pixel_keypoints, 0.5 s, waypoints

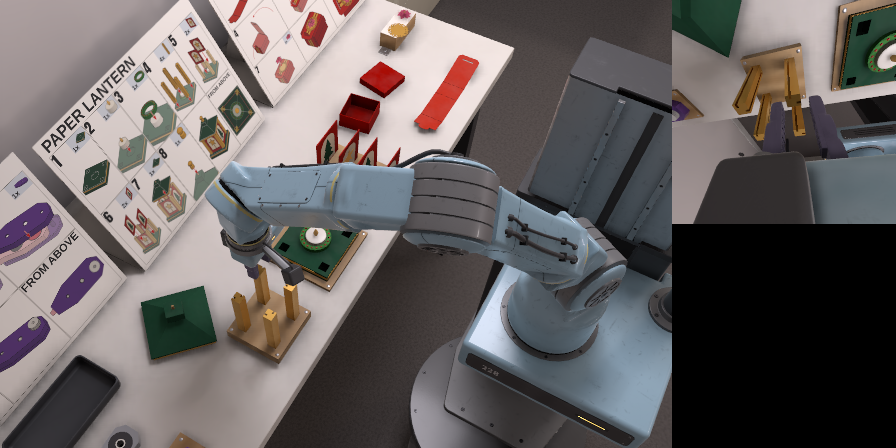R -130 72 1163, 0 57 82, 49 -72 49, 26. Camera 1989, 0 -57 -82

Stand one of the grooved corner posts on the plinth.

R415517526417587527426567520
